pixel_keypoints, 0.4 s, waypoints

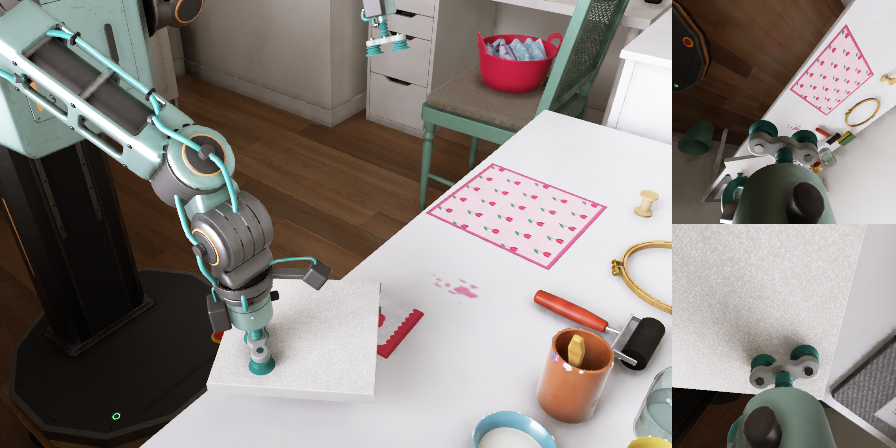R -96 159 742, 8 80 59, 25 56 -79, 0. L 90 -300 1027, 20 93 32, 92 -7 -38, 40. Camera 647, 0 -81 -59

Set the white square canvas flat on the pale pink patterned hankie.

R430537553442630552446645554 L522163461561265459531276474
